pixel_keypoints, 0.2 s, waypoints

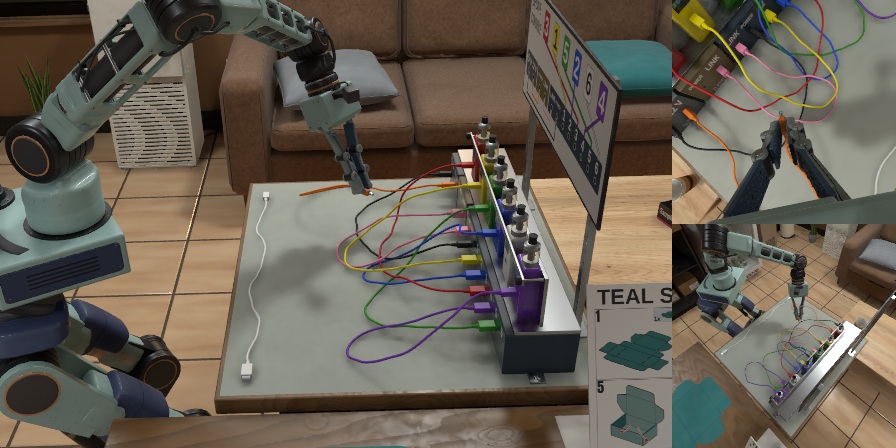R 44 -80 1547, 36 90 23, -61 42 -67, 10. Base. Camera 1623, -3 -85 -52

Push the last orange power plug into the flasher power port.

R521324533548400541546407544 B500500500
